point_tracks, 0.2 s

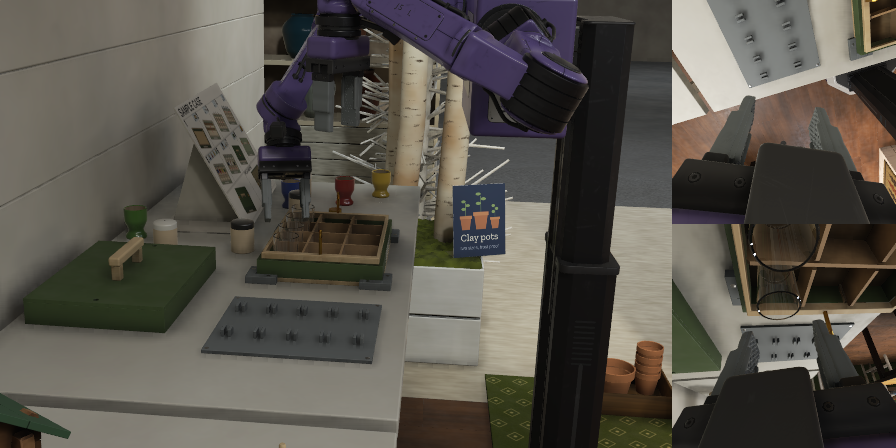R -89 -18 1583, 6 97 -23, 99 -3 14, 57. L 2 -154 1296, -2 96 28, 58 -21 78, 57. Base. Camera 533, 2 -96 -28
0: (282.8, 149.8, 1.610)
1: (264.4, 213.3, 1.577)
2: (306.9, 212.3, 1.588)
10: (337.9, 36.9, 1.262)
11: (351.1, 116.3, 1.326)
12: (320.9, 122.6, 1.265)
base: (0.000, 0.000, 0.000)

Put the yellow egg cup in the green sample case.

0: (282.8, 149.8, 1.610)
1: (264.4, 213.4, 1.577)
2: (306.9, 212.4, 1.588)
10: (338.2, 36.6, 1.262)
11: (351.4, 116.1, 1.326)
12: (321.2, 122.4, 1.265)
base: (0.009, 0.000, -0.001)
